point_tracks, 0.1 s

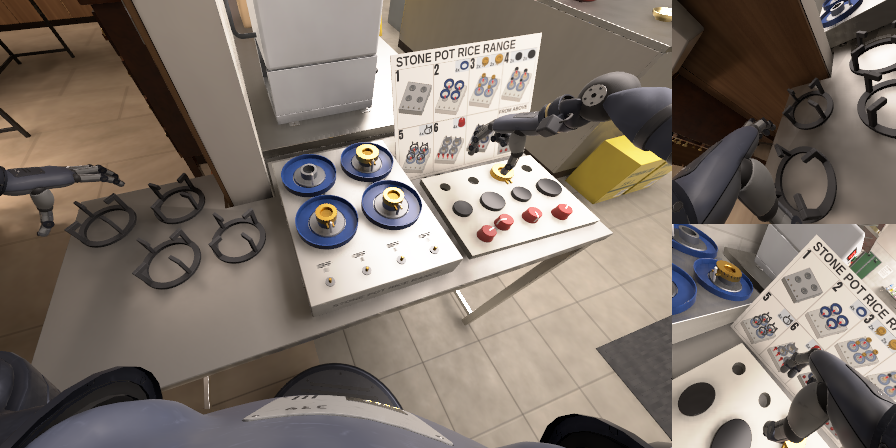R 368 -155 628, 0 58 81, -55 -68 49, 72, tips 15 3 124, 24 90 126, 6 91 126, -10 41 66, -21 39 60. L -549 -32 582, 1 58 82, -53 70 -49, 96, tips 15 35 107, 21 -129 108, 4 -129 109, -12 -130 106, -31 -124 84. Base. Camera 525, 0 -58 -82
0: (516.9, 111.8, 0.531)
1: (505.1, 169.4, 0.606)
2: (473.1, 147.8, 0.651)
3: (0.015, 0.003, 0.124)
4: (0.024, 0.090, 0.126)
5: (0.006, 0.091, 0.126)
6: (-0.010, 0.041, 0.066)
7: (-0.021, 0.039, 0.060)
10: (36.6, 167.9, 0.484)
11: (60.4, 226.8, 0.553)
12: (112.0, 191.7, 0.610)
13: (0.015, 0.035, 0.107)
14: (0.021, -0.129, 0.108)
15: (0.004, -0.129, 0.109)
16: (-0.012, -0.130, 0.106)
17: (-0.031, -0.124, 0.084)
base: (0.000, 0.000, 0.000)

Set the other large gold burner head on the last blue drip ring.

0: (530.6, 112.6, 0.554)
1: (519.5, 166.8, 0.631)
2: (484.7, 148.1, 0.672)
3: (0.015, 0.004, 0.124)
4: (0.024, 0.091, 0.126)
10: (36.9, 167.8, 0.484)
11: (60.5, 226.7, 0.554)
12: (112.2, 191.6, 0.610)
16: (-0.013, -0.130, 0.105)
